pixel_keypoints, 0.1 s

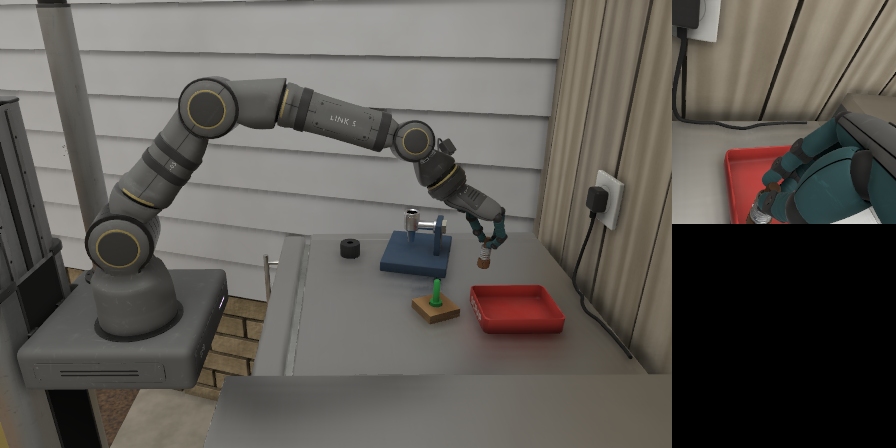R 257 24 889, 27 71 65, 74 27 -61, 4, tips 12 30 104, 18 47 106, 3 47 105. Base. Camera 501, -1 -92 -39

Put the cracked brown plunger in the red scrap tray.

R659471473664552466674558466t503511496i499492497m501497499 B500500500
